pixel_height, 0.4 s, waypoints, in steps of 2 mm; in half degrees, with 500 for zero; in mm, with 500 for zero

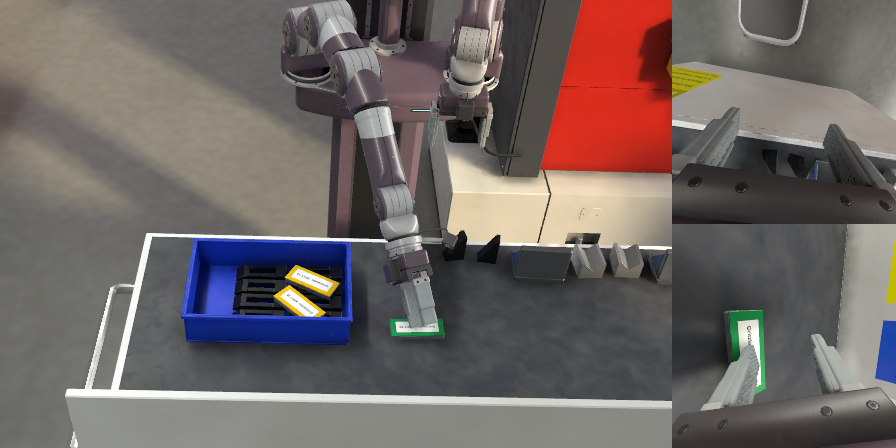R 208 1217 1100, 25 62 -74, 20 -78 -59, 60. L 297 1095 1500, 0 100 0, 100 0 1, 94. Camera 2198, 3 67 74, 100 -4 0

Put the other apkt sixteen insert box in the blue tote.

R420301488514497505501 L456138551500500500500
